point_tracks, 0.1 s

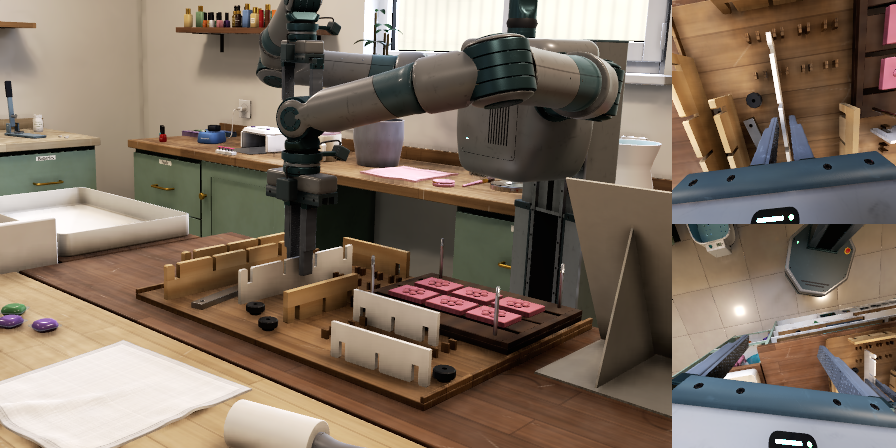R -78 -238 1828, -2 98 21, 46 20 -87, 128. L -64 74 1436, -3 98 21, 73 17 -66, 20. Base. Camera 425, 3 -98 -21
0: (300.9, 60.7, 1.802)
1: (286.4, 113.0, 1.892)
2: (314.7, 118.7, 1.764)
10: (300.0, 197.6, 1.411)
11: (306.5, 267.5, 1.423)
12: (290.5, 262.9, 1.450)
base: (0.000, 0.000, 0.000)

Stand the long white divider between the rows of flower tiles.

0: (300.9, 60.7, 1.803)
1: (286.4, 113.0, 1.892)
2: (314.6, 118.7, 1.764)
10: (300.0, 197.6, 1.411)
11: (302.4, 266.3, 1.430)
12: (294.4, 264.0, 1.443)
